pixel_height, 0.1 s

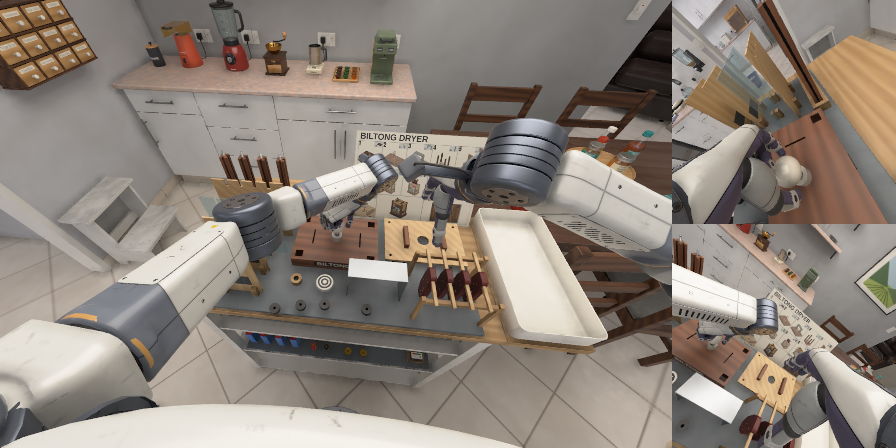R 185 355 322, 0 100 0, 11 0 99, 96, tips 15 -12 123, 21 106 124, 4 106 125, -13 107 122, -28 104 102. L 2 573 483, 4 100 1, 100 -4 8, 33, tips 15 -14 125, 15 -79 125, 6 -44 74, -10 -40 66, -21 -39 59. Base. Head 6 50. Camera 692, 0 76 65, 100 0 0

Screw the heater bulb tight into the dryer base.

R432215337t500500500i500500500m500500500r500500500l500500500 L336224120498492504501t500500500m500500500r500500500l501501499 B500500500
